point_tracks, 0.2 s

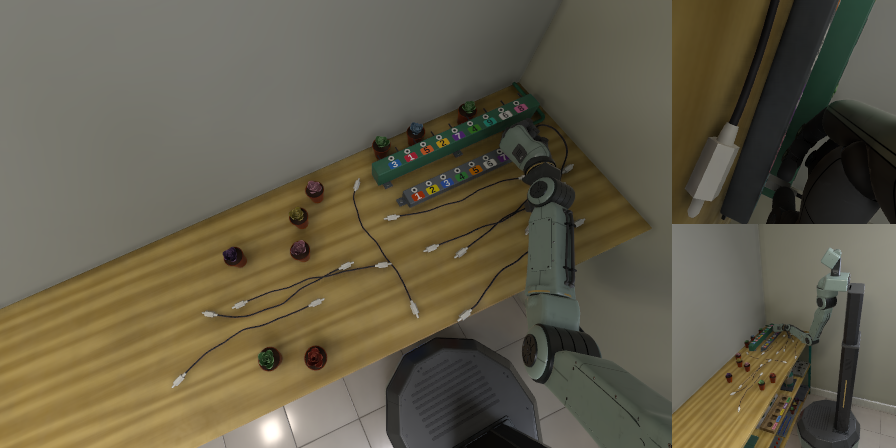R 535 -250 897, 67 -55 50, -74 -58 34, 0, tips 22 42 128, 27 68 132, 8 54 75, -13 51 67. Base. Camera 840, -11 -37 -92
0: (513.1, 151.1, 0.838)
1: (533.8, 133.5, 0.894)
2: (527.0, 129.9, 0.901)
3: (0.022, 0.042, 0.128)
4: (0.027, 0.068, 0.132)
5: (0.008, 0.054, 0.075)
6: (-0.013, 0.051, 0.067)
base: (0.000, 0.000, 0.000)

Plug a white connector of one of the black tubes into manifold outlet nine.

0: (513.1, 151.0, 0.839)
1: (533.8, 133.6, 0.895)
2: (526.8, 130.0, 0.902)
3: (0.021, 0.041, 0.128)
4: (0.025, 0.068, 0.132)
